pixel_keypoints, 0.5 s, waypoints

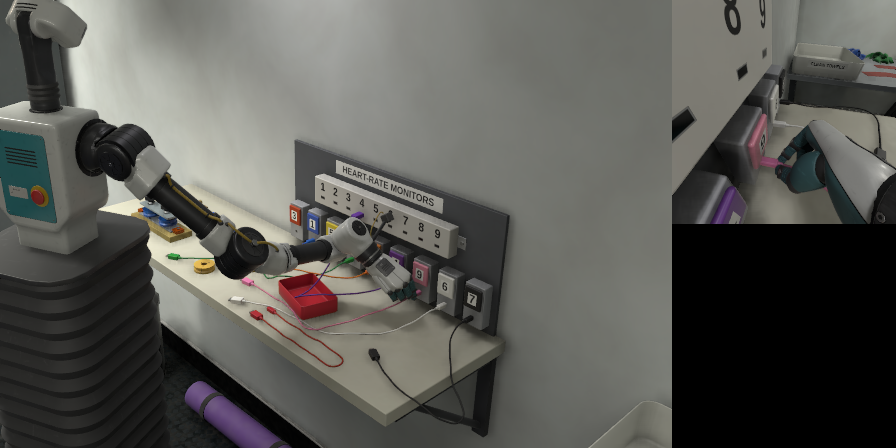R 190 181 1854, 43 66 62, 56 34 -76, 0, tips 14 40 123, 16 55 126, 7 45 63, -10 42 56, -22 42 51. Base. Camera 1829, 1 -91 -41

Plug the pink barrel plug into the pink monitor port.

R557555505571596506578603503t505529486i507467482m500500500r500500500l501499500 B500500500
